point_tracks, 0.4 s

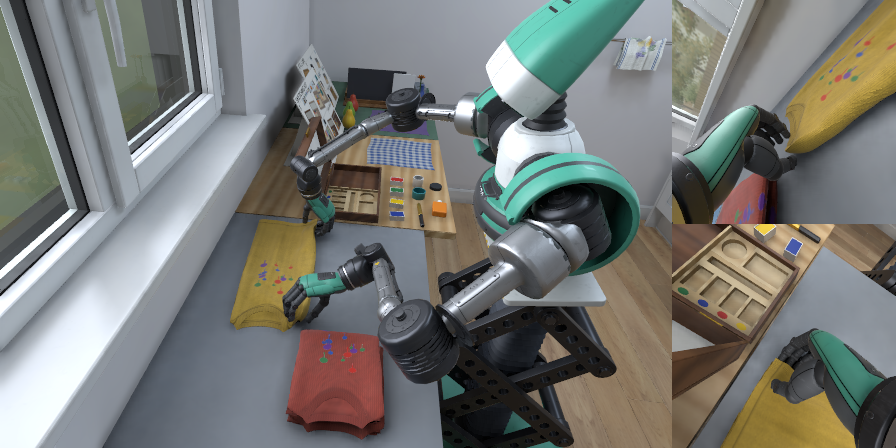R -70 -3 1354, -42 58 70, 90 37 23, 29, tips 15 25 124, 21 69 125, 4 68 125, -13 66 121, -28 68 109. L -82 207 1036, -41 87 29, 91 36 19, 28, tips 15 -24 124, 21 -68 125, 4 -67 125, -13 -67 121, -28 -69 109. Base. Camera 783, 4 -83 -56
0: (328.2, 197.0, 1.270)
1: (304.4, 218.9, 1.348)
2: (319.2, 225.0, 1.359)
3: (0.015, 0.025, 0.124)
4: (0.021, 0.069, 0.125)
5: (0.004, 0.068, 0.125)
6: (-0.013, 0.066, 0.121)
7: (-0.028, 0.068, 0.109)
10: (319.8, 269.5, 1.001)
11: (308.9, 316.6, 1.041)
12: (289.3, 309.8, 1.031)
13: (0.015, -0.024, 0.124)
14: (0.021, -0.068, 0.125)
15: (0.004, -0.067, 0.125)
16: (-0.013, -0.067, 0.121)
17: (-0.028, -0.069, 0.109)
base: (0.000, 0.000, 0.000)

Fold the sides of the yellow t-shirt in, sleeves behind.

0: (330.3, 195.9, 1.267)
1: (306.7, 218.0, 1.345)
2: (320.9, 223.9, 1.356)
4: (0.021, 0.067, 0.126)
6: (-0.013, 0.068, 0.121)
7: (-0.027, 0.070, 0.109)
10: (322.8, 268.5, 0.998)
11: (311.3, 315.7, 1.037)
12: (292.5, 309.2, 1.028)
13: (0.015, -0.026, 0.124)
14: (0.021, -0.067, 0.126)
15: (0.004, -0.068, 0.125)
16: (-0.013, -0.068, 0.121)
17: (-0.028, -0.070, 0.110)
